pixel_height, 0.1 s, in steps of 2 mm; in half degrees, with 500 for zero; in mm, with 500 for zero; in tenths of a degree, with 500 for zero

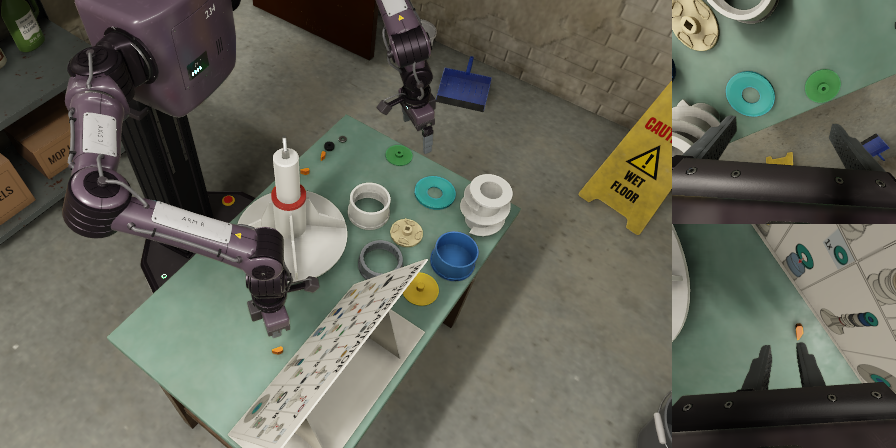R -110 1122 524, -1 100 0, 35 1 -94, 29. L 233 1033 1026, 17 98 6, -35 0 94, 110. Base. Camera 1915, 2 82 58, 100 -2 0

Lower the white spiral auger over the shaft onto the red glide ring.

R274338382500497499493 L438134445503527488500 B500500500
